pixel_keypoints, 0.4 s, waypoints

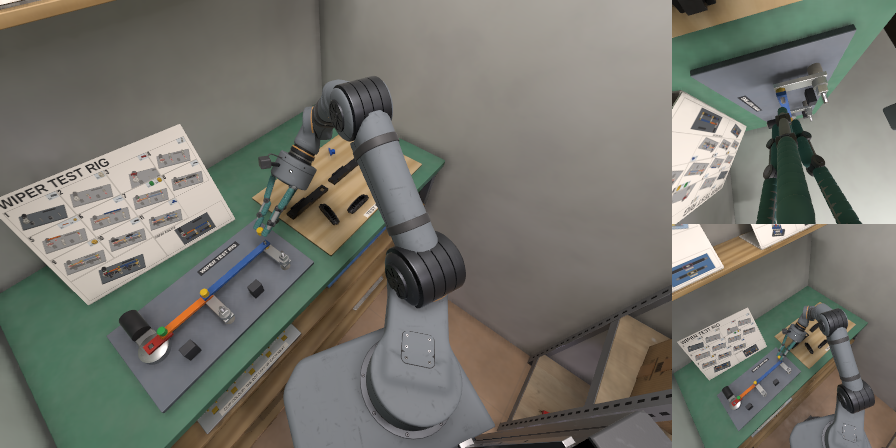R -186 11 780, -48 86 18, 87 48 9, 21. Camera 732, 0 -61 -79

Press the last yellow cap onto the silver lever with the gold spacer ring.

R449448506425505507431510504
